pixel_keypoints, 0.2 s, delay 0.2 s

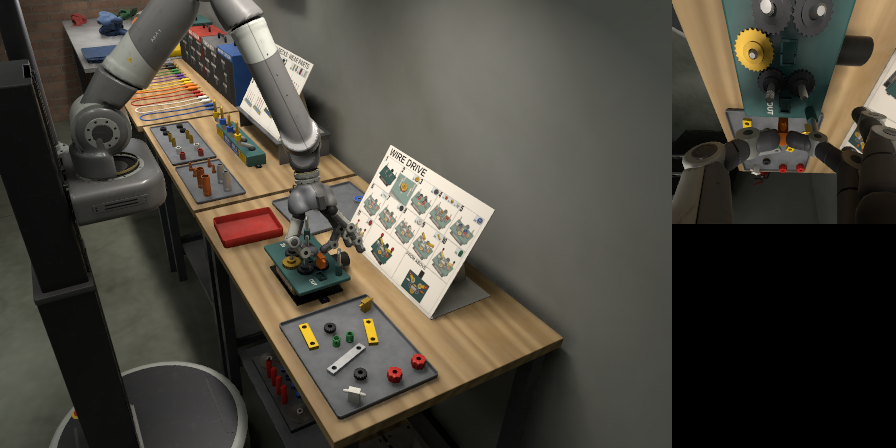R -39 70 1288, 14 95 28, 88 -25 40, 6, tips 0 -17 159, 30 95 176, 0 12 161, -30 95 176. Base. Camera 863, 1 -85 -52

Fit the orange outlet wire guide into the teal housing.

R475482513479553514486550512t500508495i500500500m500487493r500500500 B500500500
